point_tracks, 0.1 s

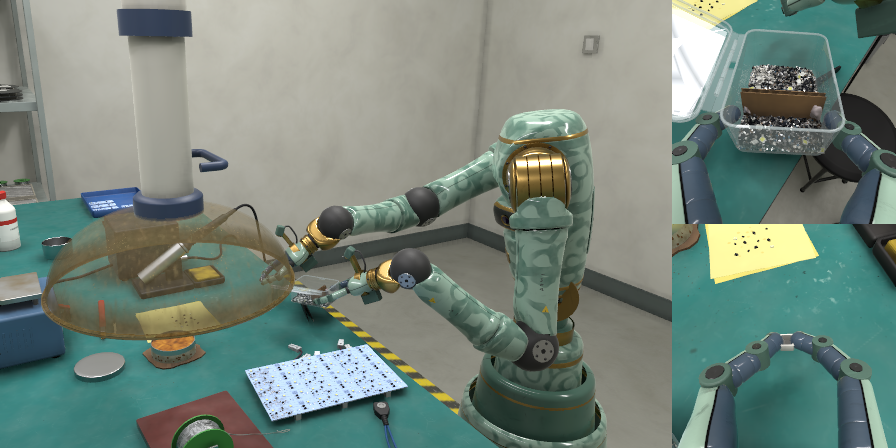R -135 105 1098, -78 62 -6, -30 -29 91, 4, tips 0 -6 96, 0 9 96. L -17 125 1034, -80 30 52, 45 -27 85, 48, tips 0 29 96, 0 -30 97. Camera 481, 1 -95 -30
0: (313.4, 239.2, 1.105)
1: (264.9, 281.0, 1.087)
2: (262.6, 276.2, 1.109)
3: (0.000, -0.006, 0.096)
4: (0.000, 0.009, 0.096)
10: (382.4, 275.9, 0.972)
11: (334.2, 286.1, 1.063)
12: (316.5, 300.2, 1.005)
13: (0.000, 0.029, 0.096)
14: (0.000, -0.030, 0.097)

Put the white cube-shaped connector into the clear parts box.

0: (326.7, 223.8, 1.086)
1: (280.0, 268.6, 1.070)
2: (277.4, 264.8, 1.088)
3: (0.000, 0.005, 0.090)
4: (0.000, -0.007, 0.088)
10: (382.4, 275.9, 0.972)
11: (332.4, 287.5, 1.057)
12: (318.6, 298.6, 1.012)
13: (0.000, -0.004, 0.085)
14: (0.000, 0.016, 0.070)
